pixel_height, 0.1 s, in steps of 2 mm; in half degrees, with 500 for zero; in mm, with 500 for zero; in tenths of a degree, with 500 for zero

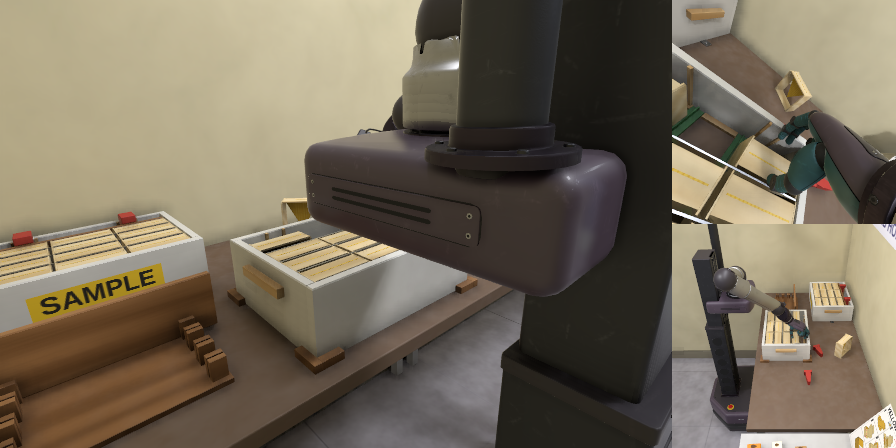R 56 234 817, -1 100 3, -62 -3 79, 55, tips 14 7 124, 24 78 126, 6 78 125, -10 41 66, -21 39 59. Base. Camera 1145, -1 31 95, 100 5 0

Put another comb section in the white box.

R365212451501500502490t501506501i500495500m500495500r500500499l500500500
